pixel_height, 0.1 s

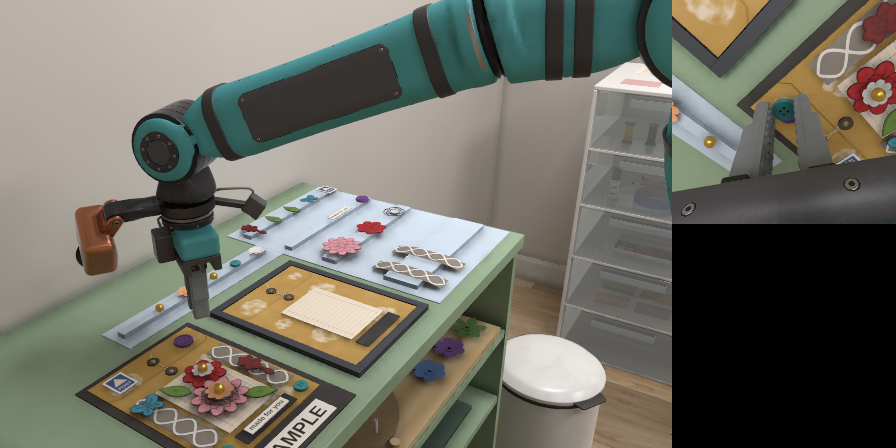R -190 446 720, 0 100 0, 43 0 -90, 17. Camera 494, -1 42 91, 100 2 0

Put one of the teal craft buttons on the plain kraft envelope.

R252308048500500500495
